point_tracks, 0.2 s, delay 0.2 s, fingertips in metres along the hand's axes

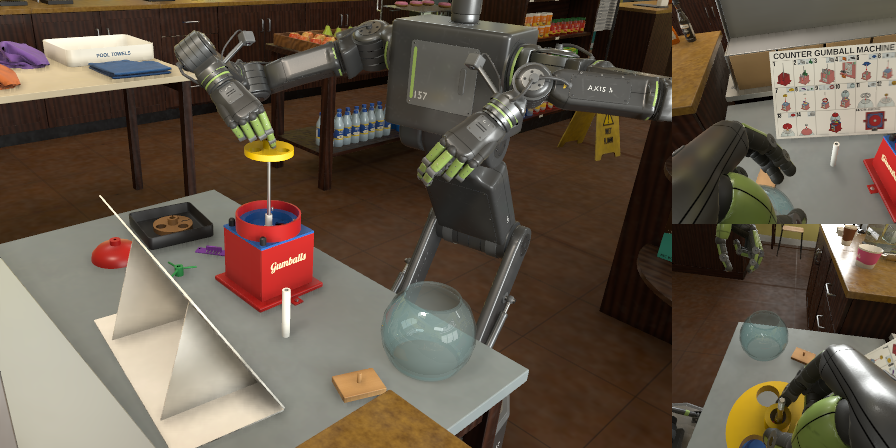R -138 -170 1242, 40 70 59, 48 39 -79, 10, tips 15 29 124, 15 62 125, 6 45 63, -10 42 56, -22 42 51. L 174 -92 1100, -44 63 64, 61 -32 73, 31, tips 15 -24 124, 23 -69 125, 6 -70 125, -10 -40 66, -21 -39 59. Base. Camera 722, 5 -90 -43
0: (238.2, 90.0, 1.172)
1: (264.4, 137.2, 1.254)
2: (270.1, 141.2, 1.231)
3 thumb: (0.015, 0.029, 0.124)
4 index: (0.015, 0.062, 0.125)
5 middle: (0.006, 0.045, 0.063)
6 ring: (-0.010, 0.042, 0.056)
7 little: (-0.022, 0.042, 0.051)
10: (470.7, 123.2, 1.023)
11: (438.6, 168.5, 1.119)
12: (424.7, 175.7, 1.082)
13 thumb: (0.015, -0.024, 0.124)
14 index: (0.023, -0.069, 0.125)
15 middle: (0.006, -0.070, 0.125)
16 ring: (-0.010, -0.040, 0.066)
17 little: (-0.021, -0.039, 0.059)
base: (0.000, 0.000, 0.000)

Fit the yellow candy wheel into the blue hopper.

0: (238.6, 127.0, 1.204)
1: (265.0, 171.4, 1.282)
2: (268.7, 174.5, 1.266)
3 thumb: (0.017, 0.049, 0.118)
4 index: (0.018, 0.043, 0.118)
6 ring: (-0.010, 0.043, 0.056)
7 little: (-0.021, 0.041, 0.051)
10: (470.8, 123.2, 1.023)
11: (438.6, 168.5, 1.119)
12: (424.8, 175.8, 1.082)
13 thumb: (0.014, -0.024, 0.124)
14 index: (0.023, -0.070, 0.125)
